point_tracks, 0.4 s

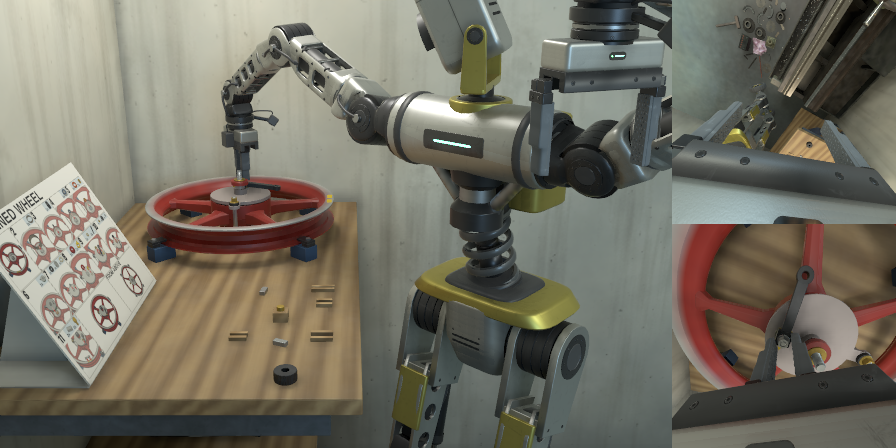R -235 -124 1845, 1 95 33, 49 28 -82, 21. L 266 -69 763, 1 95 33, -96 10 -27, 110. Base. Camera 616, -1 -95 -32
0: (239.2, 126.6, 1.806)
1: (238.7, 171.9, 1.862)
2: (245.1, 175.5, 1.828)
10: (602.8, 38.5, 0.724)
11: (535.0, 162.0, 0.745)
12: (643.1, 152.1, 0.780)
base: (0.000, 0.000, 0.000)

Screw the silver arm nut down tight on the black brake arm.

0: (239.5, 126.5, 1.807)
1: (234.0, 173.4, 1.848)
2: (250.0, 173.7, 1.843)
10: (602.8, 38.6, 0.724)
11: (535.1, 162.0, 0.745)
12: (643.2, 152.2, 0.780)
